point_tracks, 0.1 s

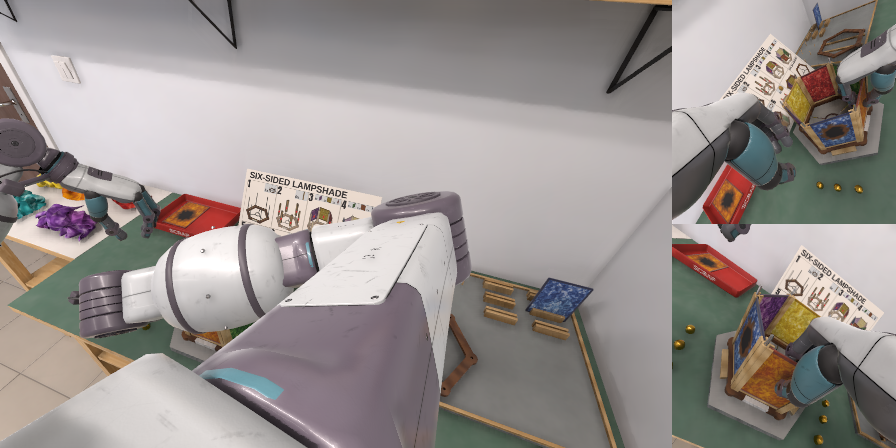R -302 199 680, -1 73 68, 34 -64 69, 0, tips 21 46 153, 33 65 154, 9 65 154. L -468 15 708, -5 79 62, -89 24 -38, 27, tips 21 -34 153, 34 -82 155, 10 -82 155. Base. Camera 723, 5 -79 -62
0: (180.5, 279.7, 0.599)
1: (195.5, 316.5, 0.673)
2: (201.4, 308.9, 0.687)
3: (0.021, 0.046, 0.153)
4: (0.033, 0.065, 0.154)
5: (0.009, 0.065, 0.154)
10: (111.3, 184.5, 0.634)
11: (120.1, 232.0, 0.699)
12: (143.3, 226.9, 0.717)
13: (0.021, -0.034, 0.153)
14: (0.034, -0.082, 0.155)
15: (0.010, -0.082, 0.155)
base: (0.000, 0.000, 0.000)

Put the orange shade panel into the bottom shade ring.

0: (180.5, 280.6, 0.599)
1: (195.5, 317.4, 0.673)
2: (201.4, 309.8, 0.687)
3: (0.022, 0.058, 0.149)
4: (0.032, 0.058, 0.152)
5: (0.009, 0.060, 0.152)
10: (111.3, 184.4, 0.634)
11: (120.0, 232.0, 0.699)
12: (143.4, 226.9, 0.717)
13: (0.021, -0.035, 0.154)
